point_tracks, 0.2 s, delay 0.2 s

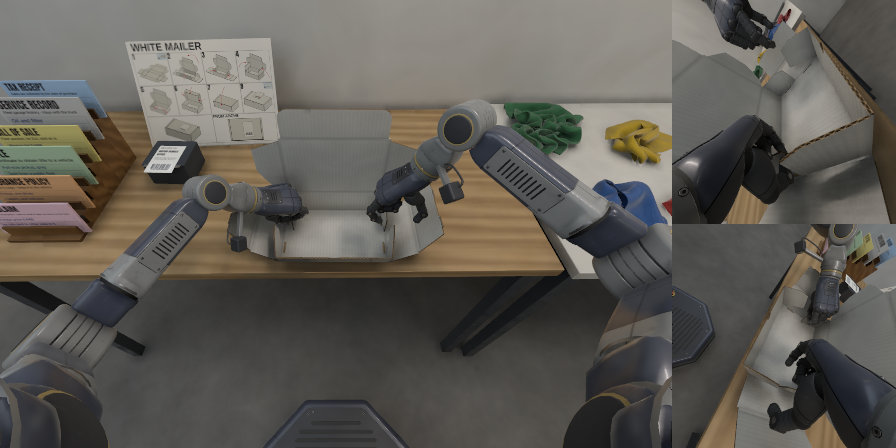R 131 -8 612, 22 60 77, -97 3 26, 41, tips 15 8 117, 15 85 118, 6 43 74, -10 40 66, -22 39 59. L -108 -13 727, 9 31 95, -96 29 0, 0, tips 17 -37 105, 19 -51 108, 7 -46 62, -10 -42 56, -22 -41 51. Base. Head 0 52. Camera 1376, 0 -62 -78
0: (392.7, 178.3, 0.520)
1: (411.6, 218.8, 0.604)
2: (382.1, 219.6, 0.620)
3: (0.015, 0.008, 0.117)
4: (0.015, 0.085, 0.118)
5: (0.006, 0.043, 0.074)
6: (-0.010, 0.040, 0.066)
7: (-0.022, 0.039, 0.059)
10: (279.0, 199.4, 0.613)
11: (288.3, 218.9, 0.727)
12: (295.9, 216.6, 0.727)
13: (0.017, -0.037, 0.105)
14: (0.019, -0.051, 0.108)
15: (0.007, -0.046, 0.062)
16: (-0.010, -0.042, 0.056)
17: (-0.022, -0.041, 0.051)
base: (0.000, 0.000, 0.000)
head: (-0.001, 0.901)

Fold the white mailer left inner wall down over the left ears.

0: (416.2, 182.7, 0.515)
1: (435.4, 223.8, 0.594)
2: (404.6, 225.3, 0.612)
3: (0.015, 0.008, 0.118)
5: (0.007, 0.044, 0.074)
7: (-0.021, 0.039, 0.059)
10: (280.0, 202.3, 0.620)
11: (288.9, 221.5, 0.734)
12: (296.5, 219.3, 0.734)
13: (0.020, -0.053, 0.097)
14: (0.023, -0.035, 0.096)
16: (-0.010, -0.042, 0.057)
17: (-0.021, -0.041, 0.052)
